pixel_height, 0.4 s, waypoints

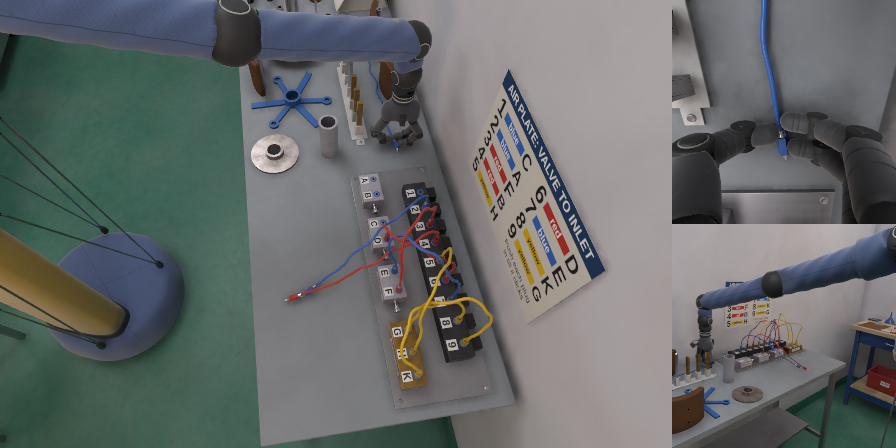R 167 1037 837, -1 100 -2, 100 1 6, 5, tips 0 -17 158, 15 5 160, -15 15 159. Base. Camera 1041, -1 88 47, 100 1 0

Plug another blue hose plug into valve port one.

R394135032500500500495t500505498i500497498m500496499 B499501500
